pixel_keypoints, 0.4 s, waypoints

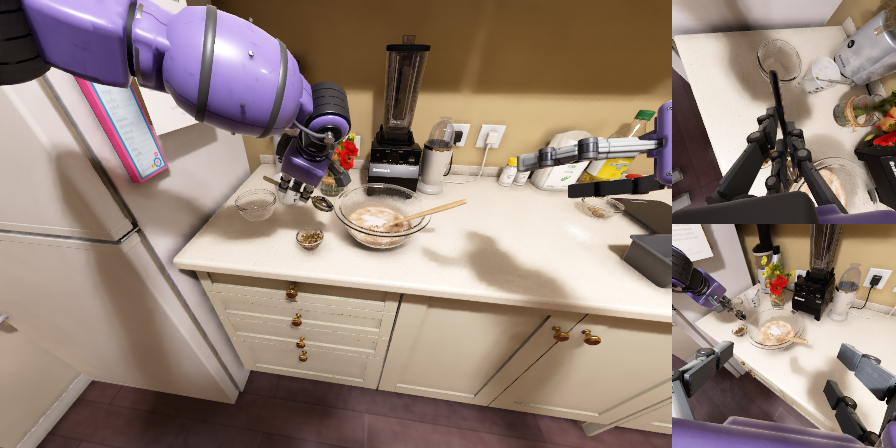R 305 -78 353, -43 0 90, 90 1 43, 128. L -97 -85 591, -33 33 88, 29 -85 43, 8. Camera 453, 0 -80 -60

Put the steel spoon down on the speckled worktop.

R849383500678410500732425500 L418439536423490506421499505
